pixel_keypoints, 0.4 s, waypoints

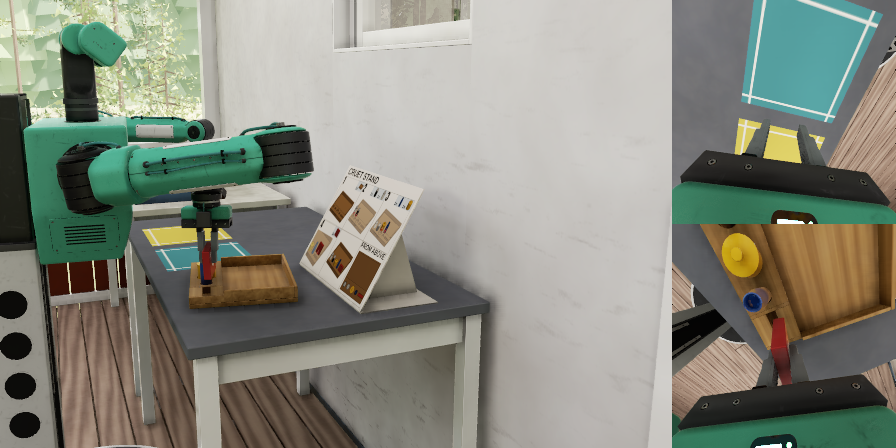R -299 78 1639, 1 99 15, 100 0 -2, 16. L -413 -79 2167, 0 98 22, -90 10 -43, 40. Base. Camera 546, -1 -98 -22

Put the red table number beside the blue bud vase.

R367483504365557504374557507 L365403500357462500376460500 B500500500
